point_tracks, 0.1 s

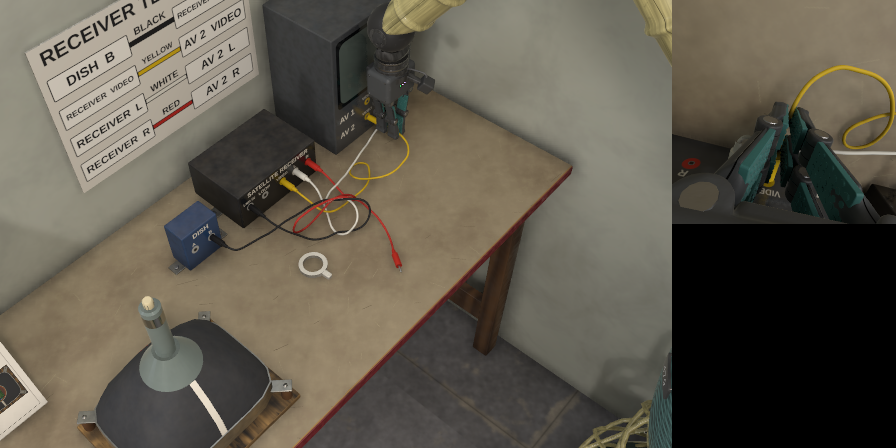R 108 -196 1547, 4 65 76, -68 58 -46, 6. Base. Camera 1119, -3 -64 -77
0: (390.1, 75.9, 1.456)
1: (393.8, 120.6, 1.552)
2: (385.4, 127.3, 1.541)
base: (0.000, 0.000, 0.000)

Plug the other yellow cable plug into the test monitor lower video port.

0: (386.8, 73.4, 1.460)
1: (389.2, 118.7, 1.556)
2: (382.7, 123.9, 1.546)
